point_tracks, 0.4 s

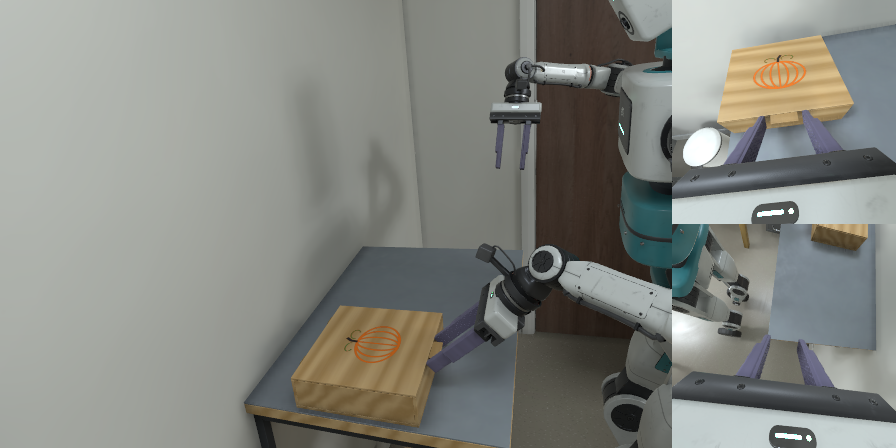R 475 -162 1322, -11 99 -2, -92 -9 39, 50. L 189 230 883, -58 63 51, 36 -37 86, 68. Base. Camera 609, -14 -93 -34
0: (513.6, 120.0, 1.325)
1: (522.9, 164.1, 1.309)
2: (495.7, 162.9, 1.336)
10: (487.6, 314.2, 0.822)
11: (442.7, 335.7, 0.921)
12: (434.4, 364.4, 0.846)
base: (0.000, 0.000, 0.000)

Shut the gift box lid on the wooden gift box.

0: (513.5, 120.1, 1.325)
1: (522.8, 164.2, 1.309)
2: (495.6, 163.0, 1.336)
10: (492.1, 311.2, 0.817)
11: (446.8, 332.3, 0.919)
12: (438.1, 363.1, 0.838)
